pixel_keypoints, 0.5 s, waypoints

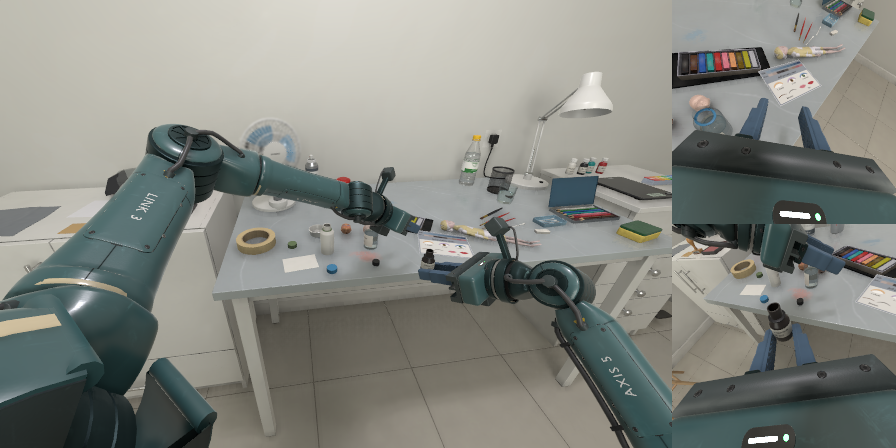R 186 92 549, -57 4 82, 78 -30 55, 24. L 176 0 696, 65 22 73, 62 39 -68, 44. Camera 457, 0 -88 -48

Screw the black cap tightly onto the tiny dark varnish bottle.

R628589579575575591582571563 L546465513564510538541501516
